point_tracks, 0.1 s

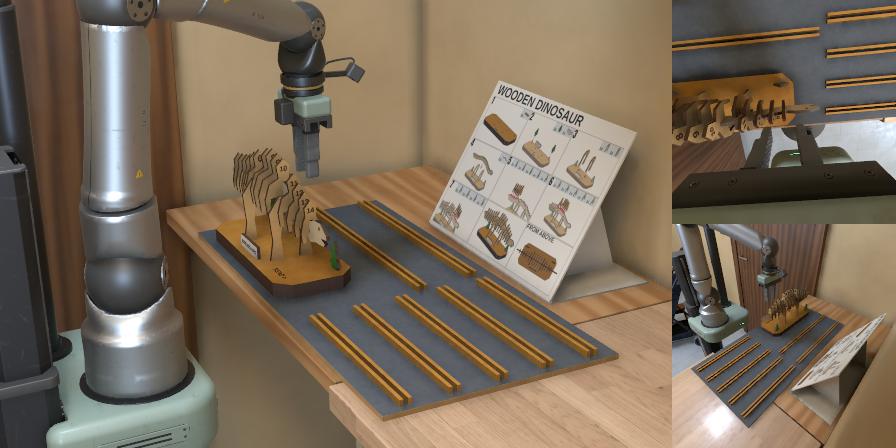R -46 -92 1787, 4 94 34, 41 30 -86, 30. Base. Camera 750, -3 -94 -34
0: (302.6, 92.0, 1.746)
1: (300.2, 161.6, 1.809)
2: (312.4, 169.6, 1.766)
base: (0.000, 0.000, 0.000)

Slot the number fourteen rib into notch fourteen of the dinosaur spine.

0: (299.7, 68.2, 1.732)
1: (292.5, 136.3, 1.812)
2: (314.7, 149.8, 1.735)
